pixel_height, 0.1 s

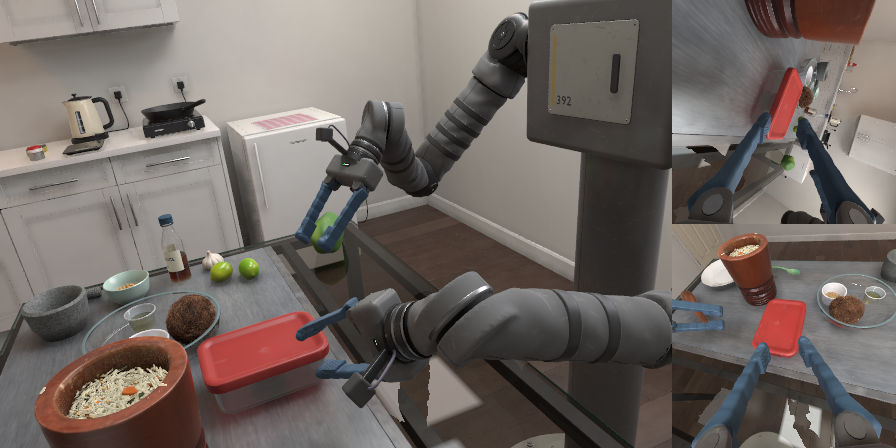R -79 341 806, -58 64 -51, -67 0 75, 45. L -75 409 572, -68 47 56, -35 -88 31, 42. Camera 546, -5 37 93, 99 13 0

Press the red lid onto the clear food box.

R317233208500499499500 L320346143499501497500
